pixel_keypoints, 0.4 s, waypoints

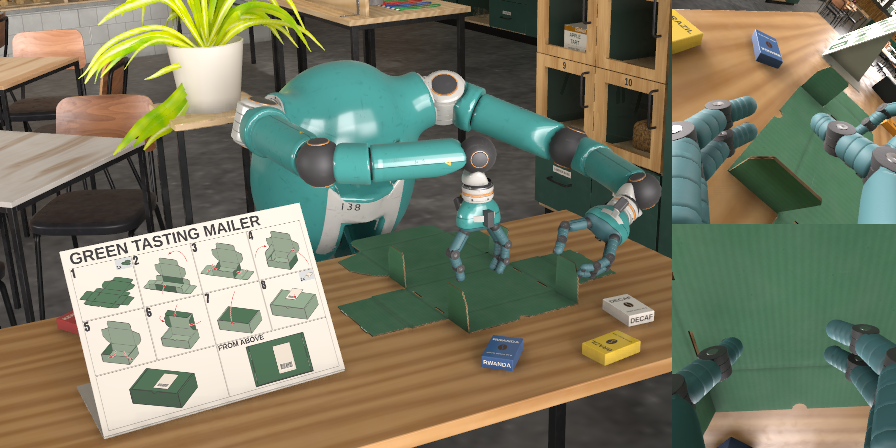R 281 89 1977, 6 94 34, 90 -20 38, 66, tips 0 -42 146, 12 41 147, -12 41 147. L 448 65 1905, -70 56 -44, -71 -62 34, 42, tips 0 30 145, 12 -29 147, -12 -29 146. Base. Camera 1608, -5 -94 -34

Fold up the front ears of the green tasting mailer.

R640508507621600507660585508t500500500i500500500m500500500 L762519504711553503739587502t500500500i500500499m500500500 B500500500
